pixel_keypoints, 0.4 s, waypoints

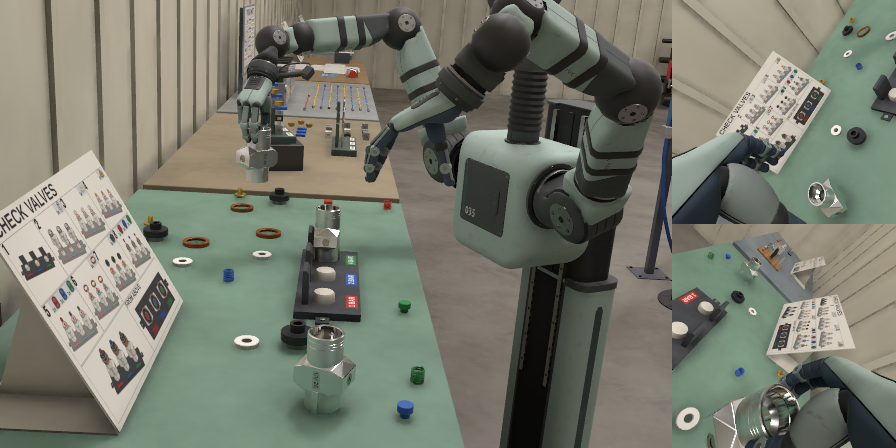R -160 -177 1580, -6 95 29, -31 26 -91, 42, tips 13 5 105, 20 61 105, 5 59 105, -8 36 47. L 98 -63 1030, -5 96 29, 98 9 -15, 81, tips 13 10 103, 18 -89 104, 3 -89 105, -11 -90 102. Base. Camera 547, 5 -96 -29

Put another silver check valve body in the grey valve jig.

R468307435463397434465406440t501519499i499490498m500492497r500500500 L580289500 B500500500
